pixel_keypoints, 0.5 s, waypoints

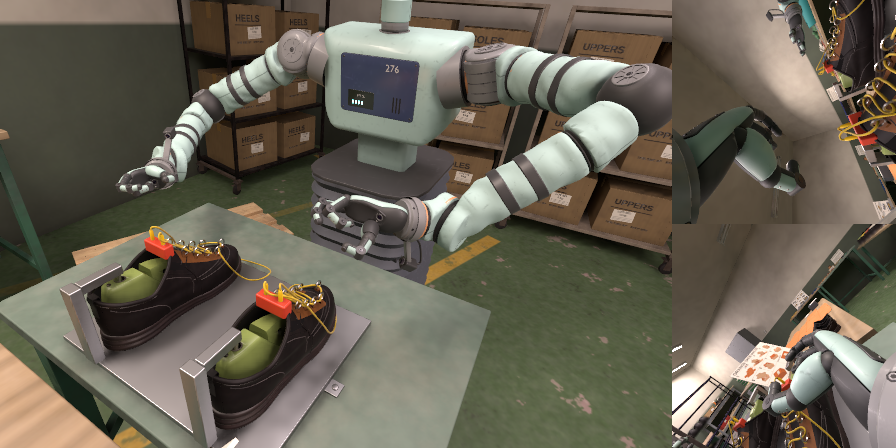R -322 -70 667, 71 25 -66, -70 34 -63, 22, tips 14 15 91, 13 64 91, 5 37 61. L -10 17 500, -64 44 -63, 70 68 -23, 25, tips 13 -13 91, 14 -66 91, 6 -36 62. Base. Camera 491, 6 -86 -50

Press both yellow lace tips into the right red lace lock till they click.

R298411516334420521308430516t499498500i500502500m500500500 L585475459550552454526512448t500500500i500500500m500500500 B500500500
